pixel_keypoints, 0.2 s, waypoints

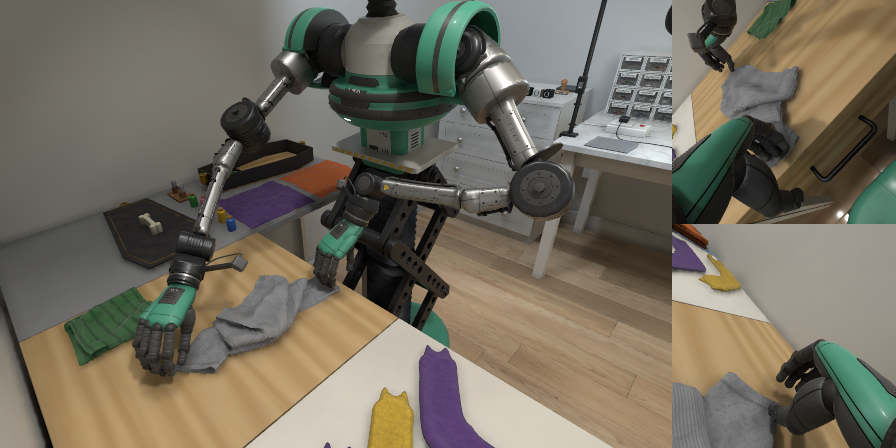R -287 249 689, -2 100 9, -16 9 -98, 27, tips 15 26 124, 21 67 125, 4 67 125, -13 68 122, -28 70 109. L 3 113 912, 12 84 53, 86 -35 38, 50, tips 15 -14 124, 21 -79 125, 4 -79 126, -13 -80 122, -28 -82 109. Base. Camera 1330, -5 -87 -50

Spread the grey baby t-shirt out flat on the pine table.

R337607498347696503330715494t500495500i499501500m500502500r500502500l500502500 L494507499512562498488578502t500495499i500503500m500501499r500506500l500505500 B500500500
